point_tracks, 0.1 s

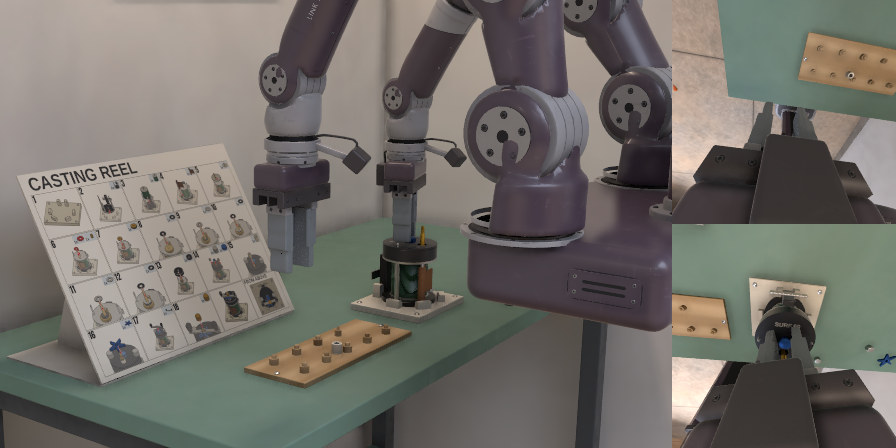R 113 14 1714, -1 98 20, 31 -19 93, 22. L -55 44 1294, -1 98 21, 59 -16 79, 32. Base. Camera 1348, 1 -98 -21
0: (404.9, 159.4, 1.690)
1: (400.2, 234.0, 1.694)
2: (406.4, 228.9, 1.734)
10: (291.3, 162.8, 1.269)
11: (303.8, 254.3, 1.314)
12: (278.0, 262.1, 1.273)
base: (0.000, 0.000, 0.000)

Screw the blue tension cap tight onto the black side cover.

0: (405.0, 160.4, 1.684)
1: (407.3, 235.4, 1.689)
2: (400.1, 230.0, 1.729)
10: (291.2, 162.8, 1.269)
11: (303.6, 254.4, 1.314)
12: (277.9, 262.2, 1.273)
